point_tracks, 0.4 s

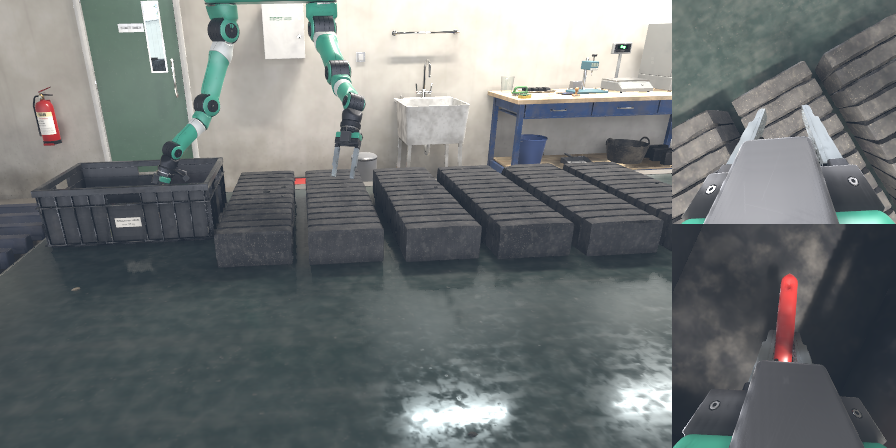R -734 -68 1935, -36 92 18, -42 -33 85, 22. L 24 -166 1578, -15 98 -10, -94 -11 33, 52. Base. Camera 702, -2 -93 -37
0: (162.5, 178.6, 1.913)
1: (154.4, 207.8, 1.917)
2: (153.4, 204.6, 1.953)
10: (347.6, 137.7, 1.589)
11: (332.0, 172.0, 1.590)
12: (352.5, 173.6, 1.566)
base: (0.000, 0.000, 0.000)

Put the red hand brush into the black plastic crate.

0: (162.5, 180.0, 1.915)
1: (154.4, 208.4, 1.929)
2: (153.9, 206.9, 1.946)
10: (347.5, 137.7, 1.589)
11: (332.0, 172.0, 1.590)
12: (352.5, 173.6, 1.566)
